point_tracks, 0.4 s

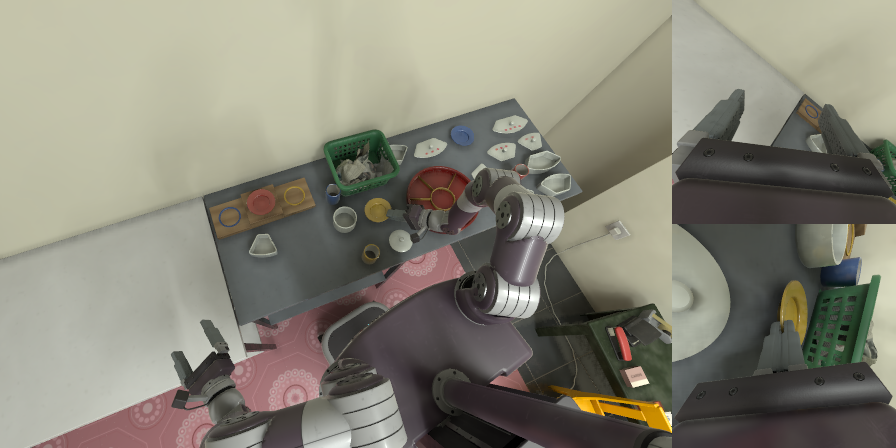R 201 -35 1158, -77 -14 62, -48 -52 -71, 4. L -341 278 756, -63 -60 50, 68 -74 -4, 94. Base. Camera 1092, 4 -36 -93
0: (420.8, 217.6, 1.083)
1: (391.2, 215.2, 1.167)
2: (388.8, 211.7, 1.150)
10: (213.8, 382.5, 0.697)
11: (207.6, 322.4, 0.754)
12: (176.1, 356.9, 0.758)
base: (0.000, 0.000, 0.000)

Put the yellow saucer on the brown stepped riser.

0: (419.9, 216.6, 1.025)
1: (388.6, 213.8, 1.107)
2: (386.5, 210.7, 1.093)
10: (213.9, 382.2, 0.697)
11: (207.7, 322.1, 0.754)
12: (176.2, 356.7, 0.759)
